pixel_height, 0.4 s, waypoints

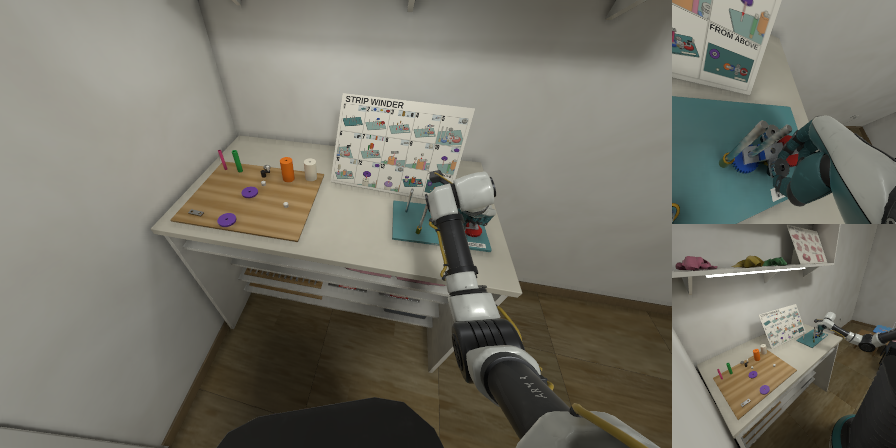R 366 550 515, -1 100 0, 76 0 65, 8, tips 10 30 124, 17 62 125, 7 44 63, -10 42 57, -22 41 52. Base. Head -8 43. Camera 598, 0 72 69, 100 -1 0

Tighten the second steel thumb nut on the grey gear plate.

R460226047500553500492t513538482i506467484m500500500r499501499l500500500 B500500500
